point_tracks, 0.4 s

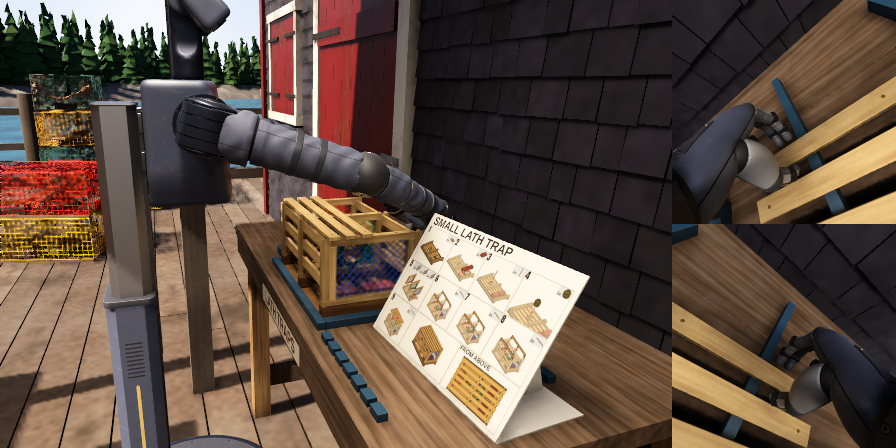R 340 153 1363, -6 97 25, 94 -3 34, 33, tips 15 23 124, 24 71 125, 7 71 125, -10 40 66, -21 39 59. L 246 82 1611, -7 96 26, -94 2 -34, 33, tips 15 -23 124, 24 -71 125, 7 -71 126, -10 -40 66, -22 -40 59. Base. Camera 545, 2 -96 -27
0: (464.1, 236.9, 1.333)
1: (450.3, 279.5, 1.354)
2: (466.8, 278.2, 1.372)
3: (0.015, 0.023, 0.124)
4: (0.024, 0.071, 0.125)
5: (0.007, 0.071, 0.125)
6: (-0.010, 0.040, 0.066)
7: (-0.021, 0.039, 0.059)
10: (414.9, 212.5, 1.580)
11: (403.6, 248.6, 1.602)
12: (417.9, 248.0, 1.620)
13: (0.015, -0.023, 0.124)
14: (0.024, -0.071, 0.125)
15: (0.007, -0.071, 0.126)
16: (-0.010, -0.040, 0.066)
17: (-0.022, -0.040, 0.059)
base: (0.000, 0.000, 0.000)

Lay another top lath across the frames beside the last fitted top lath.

0: (463.9, 238.7, 1.334)
1: (450.4, 281.2, 1.355)
2: (466.3, 279.9, 1.372)
3: (0.015, 0.025, 0.124)
4: (0.024, 0.069, 0.125)
5: (0.007, 0.069, 0.125)
10: (414.8, 213.8, 1.582)
11: (403.7, 249.8, 1.604)
12: (417.5, 249.2, 1.621)
13: (0.015, -0.025, 0.124)
14: (0.024, -0.069, 0.125)
15: (0.007, -0.068, 0.125)
17: (-0.021, -0.040, 0.058)
